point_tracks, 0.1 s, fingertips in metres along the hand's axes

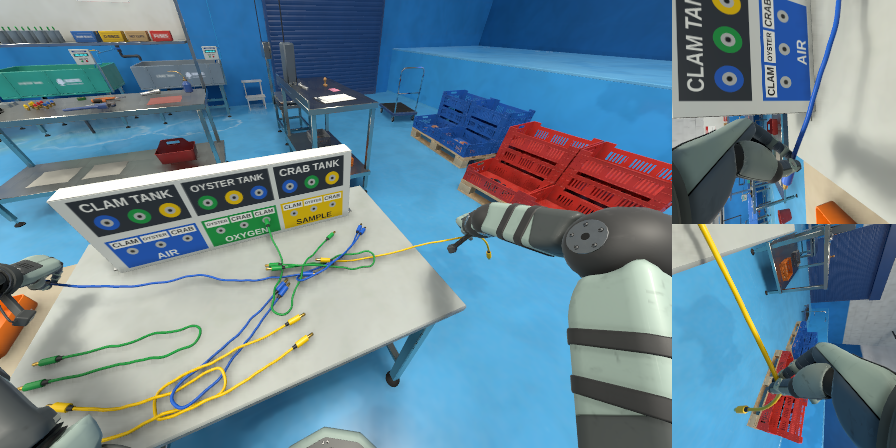R 420 39 707, 55 57 61, -9 -68 72, 0, tips 12 35 106, 14 45 106, 6 38 53, -8 36 47. L -677 139 531, -55 54 64, -14 69 -71, 0, tips 13 -32 105, 13 -47 106, 6 -38 53, -9 -35 47. Base. Head 7 41. Camera 1369, 0 -75 -66
0: (460.3, 212.4, 0.634)
1: (469.8, 237.5, 0.700)
2: (466.5, 232.9, 0.715)
3 thumb: (0.012, 0.035, 0.106)
4 index: (0.014, 0.045, 0.106)
5 middle: (0.006, 0.038, 0.053)
6 ring: (-0.008, 0.036, 0.047)
10: (33.3, 259.5, 0.454)
11: (44.8, 285.6, 0.524)
12: (53.5, 278.1, 0.538)
13 thumb: (0.013, -0.032, 0.105)
14 index: (0.013, -0.047, 0.106)
15 middle: (0.006, -0.038, 0.053)
16 ring: (-0.009, -0.035, 0.047)
base: (0.000, 0.000, 0.000)
head: (0.116, 0.723)

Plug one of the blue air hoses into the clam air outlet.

0: (469.6, 211.5, 0.630)
1: (478.5, 236.2, 0.697)
2: (474.9, 231.6, 0.712)
3 thumb: (0.016, 0.063, 0.094)
4 index: (0.019, 0.018, 0.093)
5 middle: (0.006, 0.037, 0.053)
10: (33.3, 259.6, 0.454)
11: (44.7, 285.7, 0.523)
12: (53.6, 278.2, 0.538)
13 thumb: (0.016, -0.057, 0.094)
14 index: (0.018, -0.022, 0.094)
15 middle: (0.006, -0.037, 0.053)
